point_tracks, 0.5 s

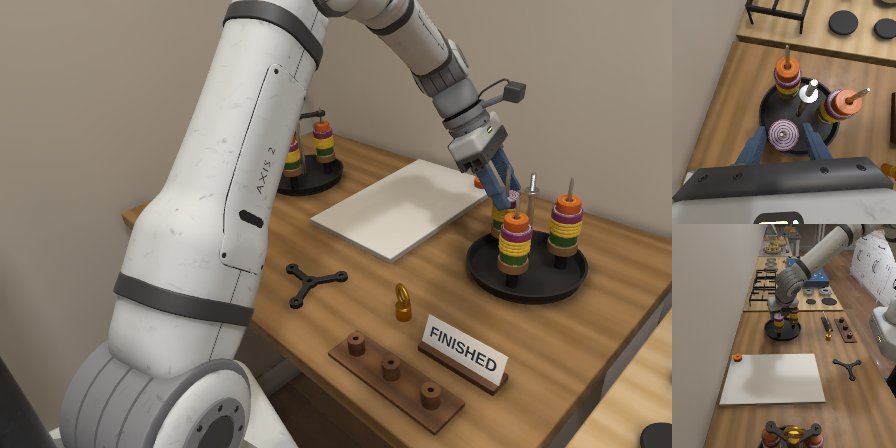R 273 -49 815, 52 83 21, -51 50 -71, 52. Base. Camera 1393, -11 -85 -52
0: (470.8, 127.2, 0.790)
1: (511.7, 182.2, 0.841)
2: (499.7, 202.6, 0.790)
base: (0.000, 0.000, 0.000)

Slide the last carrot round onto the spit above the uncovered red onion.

0: (446.2, 106.2, 0.814)
1: (486.3, 159.5, 0.869)
2: (477.3, 178.2, 0.816)
